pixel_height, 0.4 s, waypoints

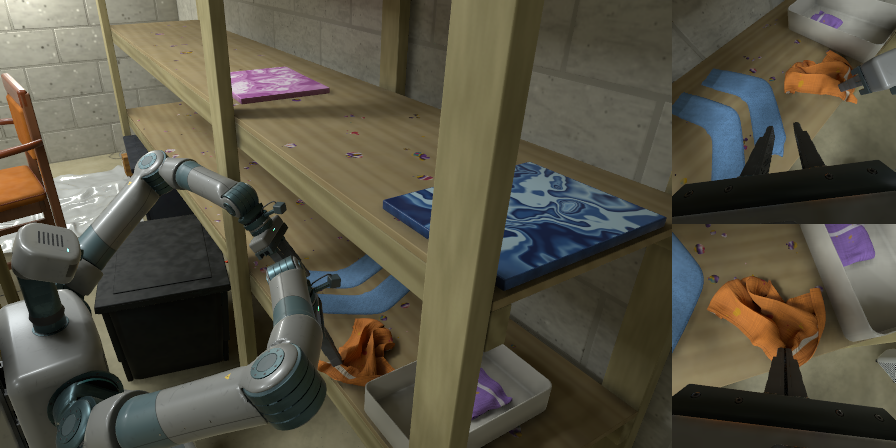R -2 849 918, 39 92 4, 9 0 -100, 2. L -89 762 1123, 57 82 -11, -20 1 -98, 36. Base. Camera 878, 0 47 88, 100 0 0

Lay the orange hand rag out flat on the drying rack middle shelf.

R332388045504457484499 L301277115 B500500500
